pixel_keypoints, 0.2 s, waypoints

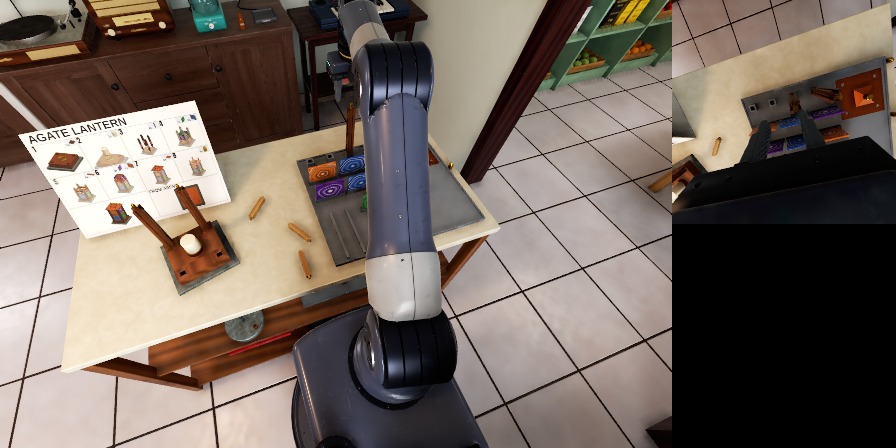R 30 -361 826, -6 40 92, 94 -28 18, 42. Base. Camera 757, 0 -55 -84

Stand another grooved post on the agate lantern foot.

R521246517505307515526301515 B500500500
